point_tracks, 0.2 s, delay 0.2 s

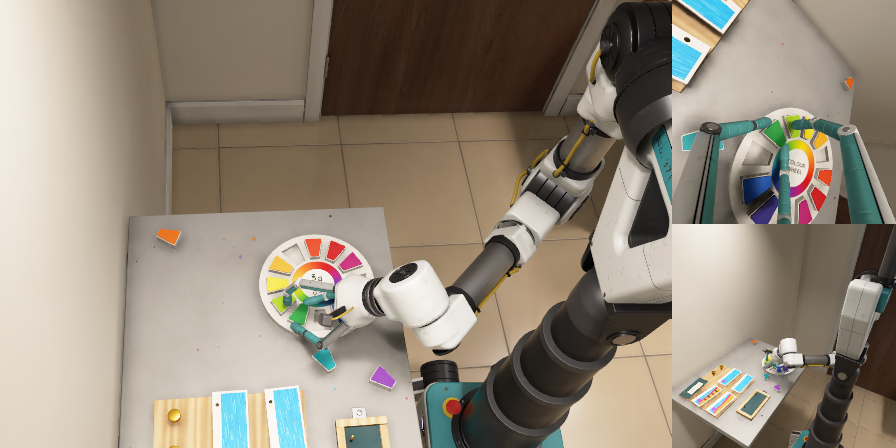R -69 150 1341, -64 17 75, 4 -97 25, 38, tips 0 -28 199, 17 10 198, -24 15 200. Base. Camera 1251, 9 -53 -84
0: (339.7, 301.9, 1.251)
1: (294.9, 324.7, 1.334)
2: (296.6, 292.1, 1.348)
3: (0.000, -0.028, 0.199)
4: (0.017, 0.010, 0.198)
5: (-0.024, 0.015, 0.200)
base: (0.000, 0.000, 0.000)

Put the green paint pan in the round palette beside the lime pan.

0: (340.2, 301.5, 1.250)
1: (295.3, 325.5, 1.333)
2: (297.1, 290.6, 1.348)
3: (0.000, -0.031, 0.199)
4: (0.019, 0.011, 0.198)
5: (-0.025, 0.016, 0.200)
